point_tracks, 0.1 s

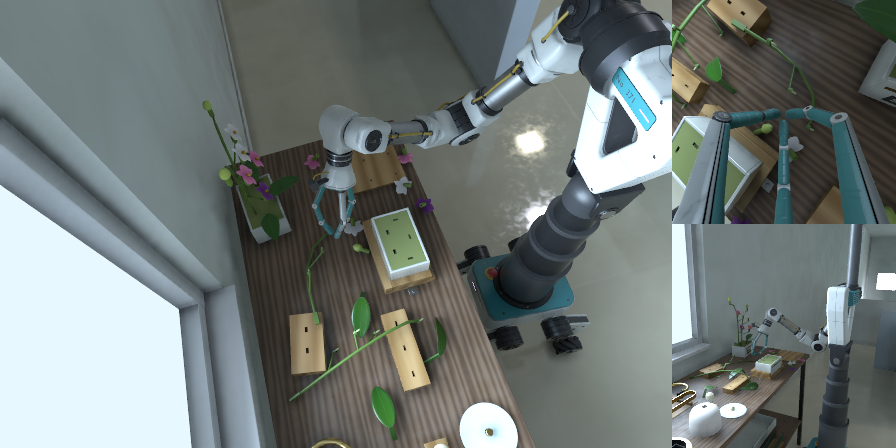R -1 21 1131, -4 82 58, -26 -56 78, 8, tips 0 -13 197, 9 4 197, -8 4 197. Base. Camera 1079, -10 -46 -88
0: (336.7, 191.2, 1.062)
1: (336.2, 234.3, 1.120)
2: (333.3, 227.9, 1.142)
3: (0.000, -0.013, 0.197)
4: (0.009, 0.004, 0.197)
5: (-0.008, 0.004, 0.197)
base: (0.000, 0.000, 0.000)

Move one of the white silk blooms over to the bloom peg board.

0: (340.3, 168.7, 1.123)
1: (344.7, 215.4, 1.146)
2: (342.9, 210.0, 1.186)
3: (0.000, -0.018, 0.199)
4: (0.016, 0.009, 0.200)
5: (-0.016, 0.009, 0.200)
